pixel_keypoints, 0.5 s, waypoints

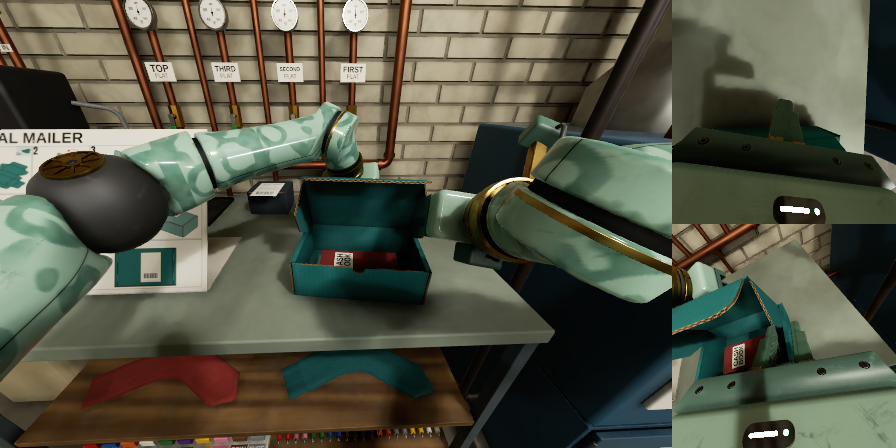R 160 3 331, 7 4 100, 98 17 -8, 20. L 60 -28 522, 31 57 76, 94 -8 -32, 0. Base. Head 5 28. Camera 1156, 0 -88 -47

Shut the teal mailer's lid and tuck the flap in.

R632390382566462408580468419 L511434494531488493519489498 B500500500
